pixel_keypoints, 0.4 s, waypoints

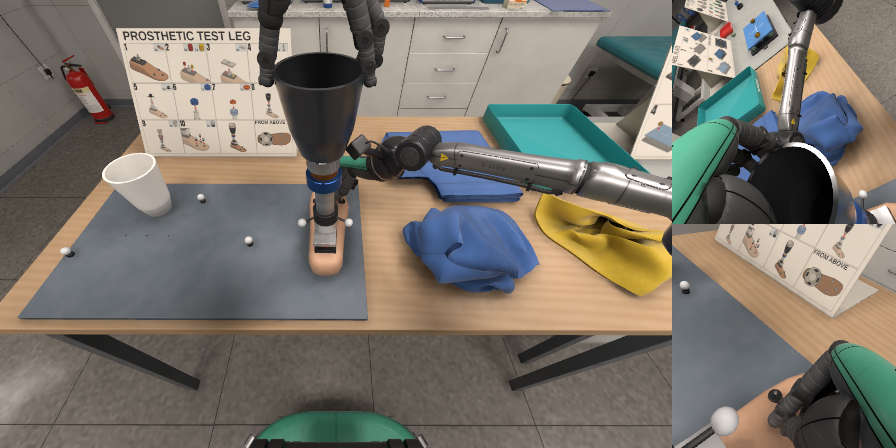R -17 -47 569, -42 72 55, -49 -69 54, 0, tips 9 52 120, 18 48 124, 6 44 73, -10 40 66, -22 39 59. L -18 -159 285, -1 63 77, -100 6 -5, 93, tips 14 8 124, 21 -101 126, 4 -99 125, -12 -95 121, -27 -95 106. Base. Head 0 42. Camera 1267, 0 -64 -77

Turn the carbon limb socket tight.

R517401518494478514490469515t506491504i499503501m500500500r500500499l500500500 L474086511429267537537280471t500502500i500499500m499498500r500498500l501500500 B500500500
